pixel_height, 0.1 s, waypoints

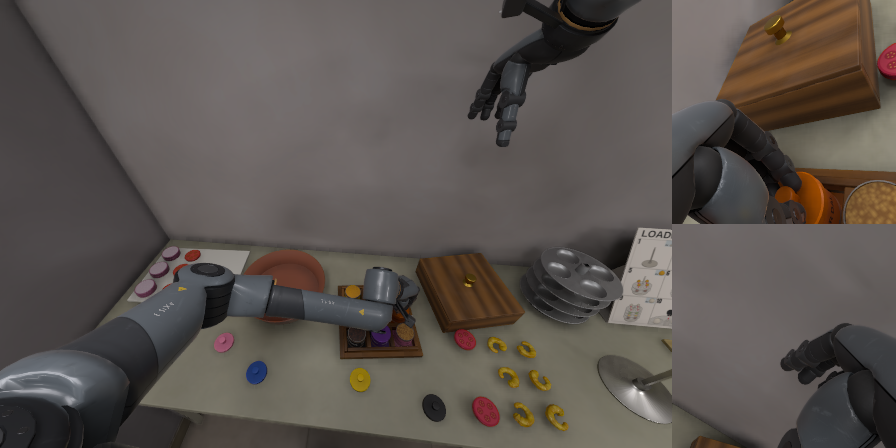R 259 145 413, 0 100 0, 14 0 99, 96, tips 17 -13 122, 29 106 123, 6 107 125, -18 107 121. L 193 653 365, 1 100 0, -77 1 -64, 7, tips 17 -33 123, 24 -57 124, 6 -56 124, -13 -42 57. Base. Camera 726, 0 67 74, 100 0 0

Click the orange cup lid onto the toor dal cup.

R490124577500500500500 L400306068499500501493t503476491i499511496m500512494r500501501 B500500500
